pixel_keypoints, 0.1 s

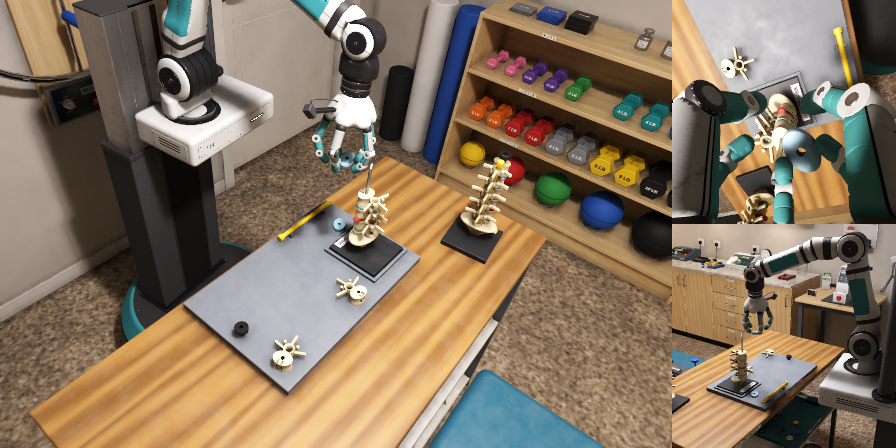R 15 -138 1055, -15 82 55, 39 -47 79, 58, tips 0 -36 146, 34 -11 146, 23 30 147, -22 30 147, -34 -11 146. Base. Camera 921, 8 -73 -68

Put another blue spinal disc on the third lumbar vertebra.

R533307475515394490529380475t500500500i501500500m495499499r504500499l500500500 B500500500
